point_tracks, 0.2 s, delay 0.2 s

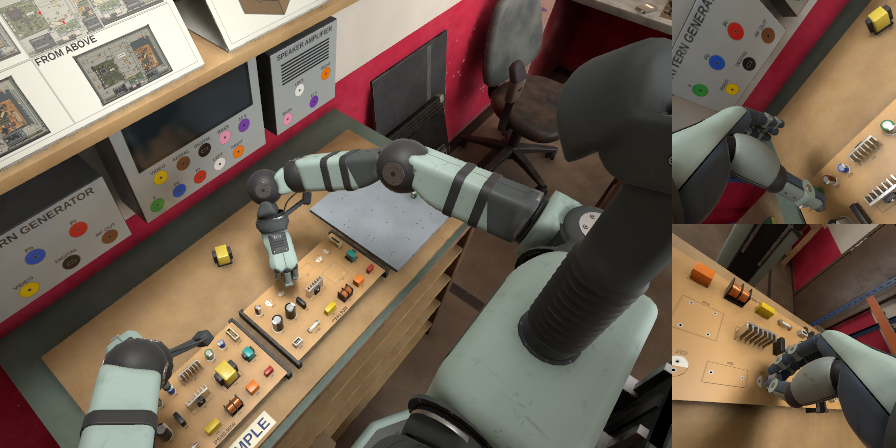R -99 109 989, -1 64 77, 31 73 -61, 4, tips 13 30 104, 19 46 105, 4 47 105, -9 36 47. L -310 231 764, -3 63 78, 75 52 -40, 81, tips 13 10 103, 18 -89 104, 3 -89 105, -11 -90 102. Base. Camera 904, 3 -63 -78
0: (284.1, 240.0, 0.897)
1: (286.8, 270.1, 0.997)
2: (289.6, 279.1, 0.982)
3: (0.013, 0.030, 0.104)
4: (0.019, 0.046, 0.105)
5: (0.004, 0.047, 0.105)
6: (-0.009, 0.036, 0.047)
10: (122.0, 331.3, 0.671)
11: (164.8, 384.4, 0.744)
12: (128.4, 344.8, 0.784)
13: (0.013, 0.010, 0.103)
14: (0.018, -0.089, 0.104)
15: (0.003, -0.089, 0.105)
16: (-0.011, -0.090, 0.102)
base: (0.000, 0.000, 0.000)

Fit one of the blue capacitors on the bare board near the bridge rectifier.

0: (283.4, 241.4, 0.898)
1: (286.4, 272.1, 0.997)
2: (288.8, 279.6, 0.985)
3: (0.012, 0.039, 0.101)
4: (0.019, 0.042, 0.104)
5: (0.005, 0.041, 0.102)
10: (122.8, 330.7, 0.671)
11: (165.2, 383.9, 0.744)
12: (128.9, 344.4, 0.784)
